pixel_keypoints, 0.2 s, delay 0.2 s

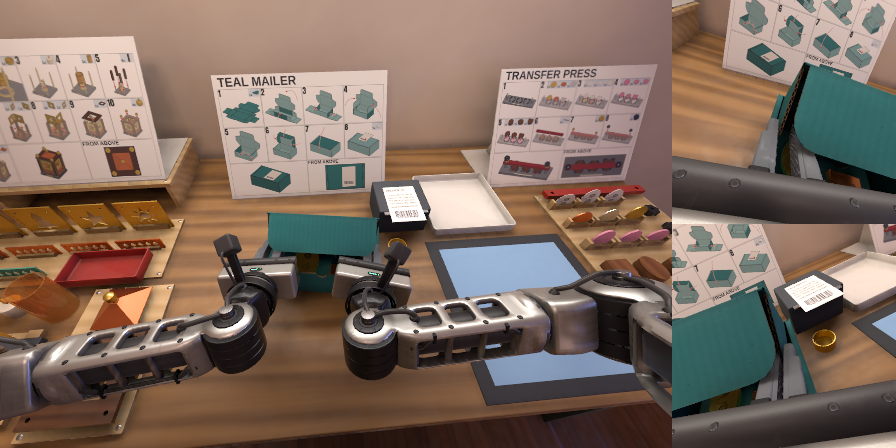R 66 49 507, 13 -43 89, 98 18 -5, 2. L -115 42 512, 1 -44 90, 100 -6 -4, 15. Base. Head 3 48. Camera 1337, 0 -67 -74

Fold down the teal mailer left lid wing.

R533601501530537501538540502 L384594402425541434410538435 E501500
